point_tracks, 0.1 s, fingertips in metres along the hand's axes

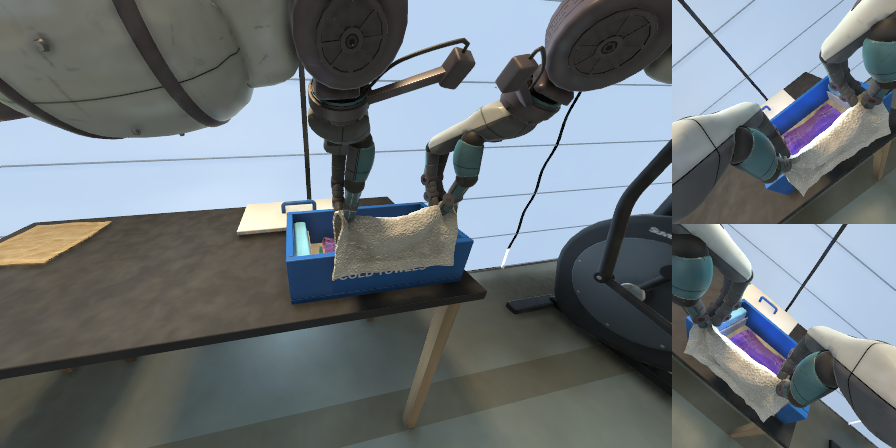R 195 -38 408, 1 88 48, -35 -44 82, 0, tips 22 51 152, 29 71 155, 6 69 153. L 22 -25 379, 0 88 48, 5 47 -88, 0, tips 21 -51 152, 27 -69 154, 5 -67 153. Base. Head -11 29. Camera 407, 0 -88 -48
0: (458.9, 131.3, 0.351)
1: (446.3, 204.1, 0.400)
2: (438.1, 200.1, 0.417)
3 thumb: (0.022, 0.051, 0.152)
4 index: (0.029, 0.071, 0.155)
5 middle: (0.006, 0.069, 0.153)
10: (350.0, 132.1, 0.322)
11: (348.5, 210.7, 0.370)
12: (347.3, 205.8, 0.388)
13 thumb: (0.021, -0.051, 0.152)
14 index: (0.027, -0.069, 0.154)
15 middle: (0.005, -0.067, 0.153)
base: (0.000, 0.000, 0.000)
head: (-0.200, 0.499)

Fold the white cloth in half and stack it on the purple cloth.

0: (455.3, 129.9, 0.359)
1: (443.4, 201.5, 0.408)
2: (435.4, 197.6, 0.424)
3 thumb: (0.025, 0.078, 0.140)
4 index: (0.029, 0.049, 0.145)
5 middle: (0.007, 0.061, 0.149)
10: (348.6, 131.2, 0.330)
11: (347.3, 208.1, 0.379)
12: (346.2, 203.4, 0.396)
13 thumb: (0.025, -0.079, 0.139)
14 index: (0.029, -0.048, 0.145)
15 middle: (0.006, -0.058, 0.149)
head: (-0.201, 0.499)
